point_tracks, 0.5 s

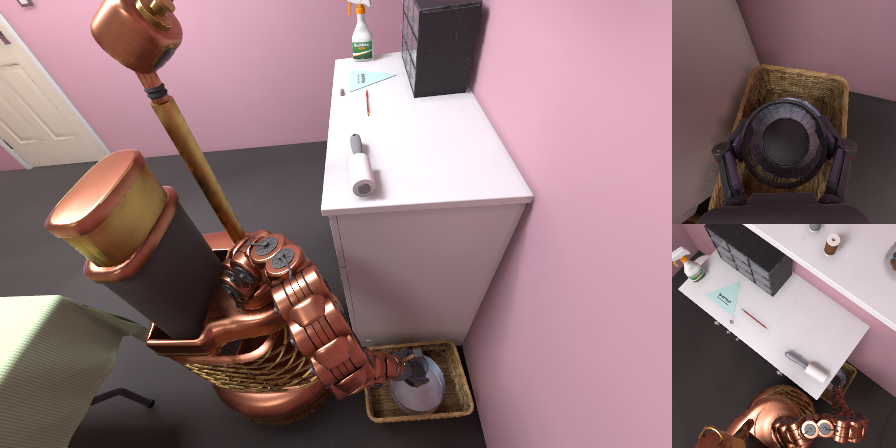R 274 471 1005, 75 28 60, 27 70 -67, 78. Camera 1323, -13 -67 -73
0: (394.8, 365.5, 0.933)
1: (411.4, 351.0, 1.037)
2: (424.8, 381.2, 0.972)

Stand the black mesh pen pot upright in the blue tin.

0: (395.0, 370.8, 0.969)
1: (411.4, 357.8, 1.071)
2: (423.2, 384.2, 1.011)
